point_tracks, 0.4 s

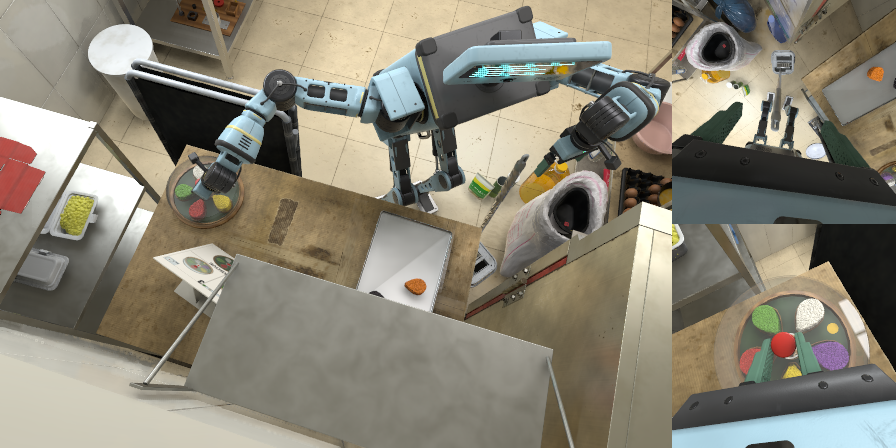R -437 -130 1477, -52 1 85, 49 -82 30, 31. L 577 -155 1182, -1 35 94, -92 35 -15, 110. Base. Camera 2247, 1 -35 -94
0: (210.6, 179.6, 1.375)
1: (195.3, 189.0, 1.470)
2: (204.3, 176.6, 1.485)
10: (582.3, 138.6, 1.069)
11: (536.4, 171.3, 1.172)
12: (579.4, 154.6, 1.191)
base: (0.000, 0.000, 0.000)

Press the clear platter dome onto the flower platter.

0: (212.0, 181.9, 1.391)
1: (199.5, 187.3, 1.490)
2: (203.0, 182.5, 1.496)
10: (582.4, 138.5, 1.069)
11: (536.5, 171.3, 1.172)
12: (579.5, 154.5, 1.191)
